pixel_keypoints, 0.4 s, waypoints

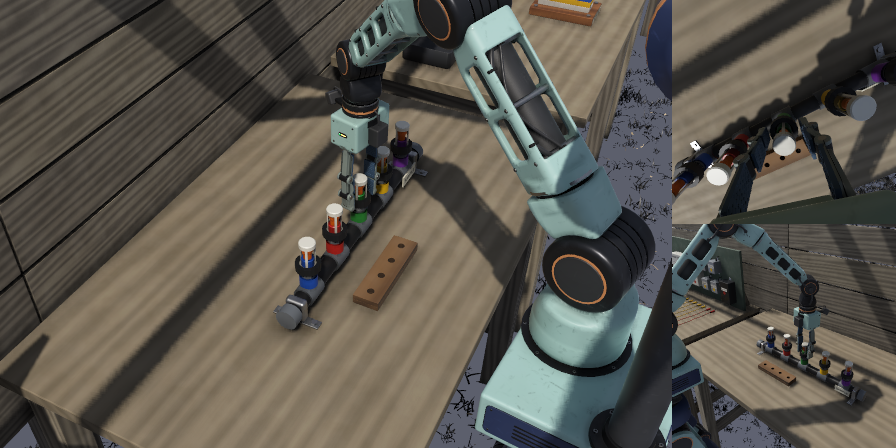R 44 -62 1435, 1 76 65, 64 -51 58, 53. Base. Camera 1004, -1 -76 -65

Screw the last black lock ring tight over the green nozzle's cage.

R523371500527468496518433504 B500501500
